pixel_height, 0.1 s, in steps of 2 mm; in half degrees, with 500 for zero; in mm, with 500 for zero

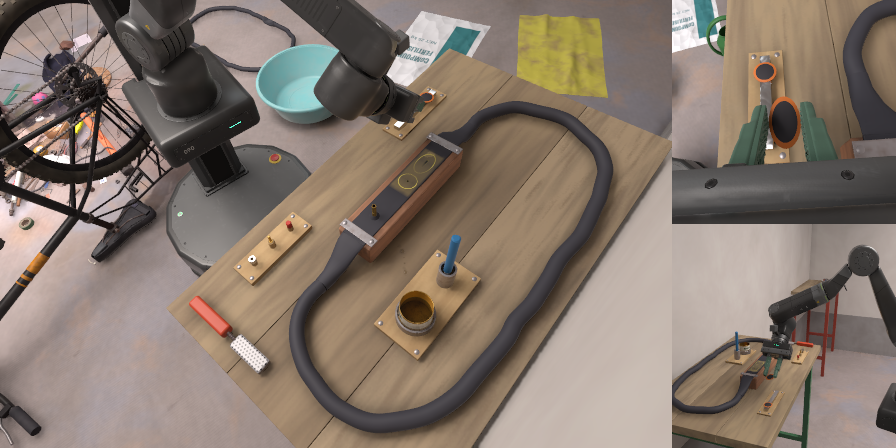R 81 574 622, 50 67 55, 74 0 -67, 27. Camera 1462, -9 84 53, 99 11 0

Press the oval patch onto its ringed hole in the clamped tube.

R415113451500500500497
